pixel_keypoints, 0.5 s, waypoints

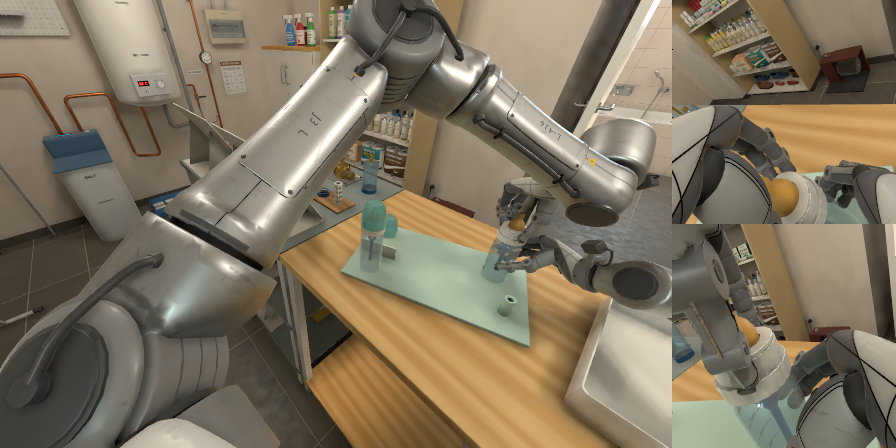R 392 77 616, -69 22 69, 52 -51 68, 47, tips 13 19 134, 25 82 135, 7 83 135, -11 79 131. L 392 8 569, 0 81 58, 2 58 -81, 42, tips 14 -21 134, 26 -79 135, 6 -80 135, -11 -44 68. Base. Camera 500, 0 -81 -58

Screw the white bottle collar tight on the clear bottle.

R729536502663558511664538494t503537490i498481495m500488497r501495499 L702430503670510530684500474t503463488i498518496m499518495r500499495 B500500500
